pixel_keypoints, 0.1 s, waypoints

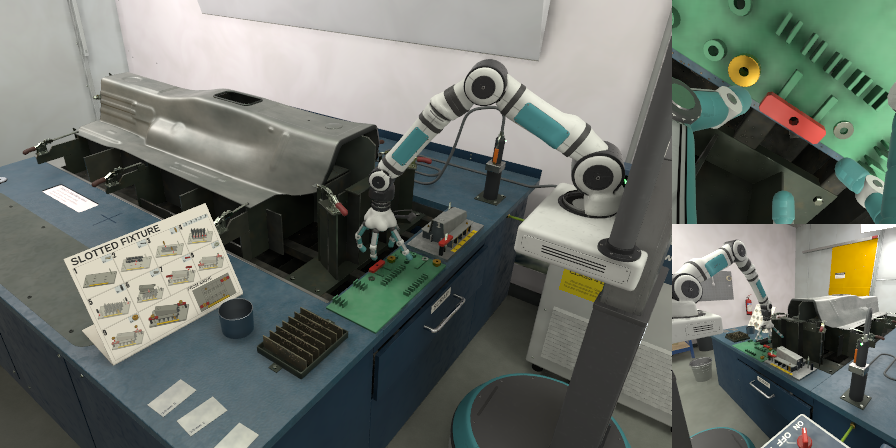R 139 78 1680, 0 87 50, -83 28 -48, 81, tips 0 -49 147, 110 -36 132, 28 39 147, -29 39 147, -113 -36 129. Base. Camera 996, 0 -87 -50

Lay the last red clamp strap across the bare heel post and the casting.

R537503511550542512522558510t500500500i504499496m500500500r500500500l500500500 B500500500
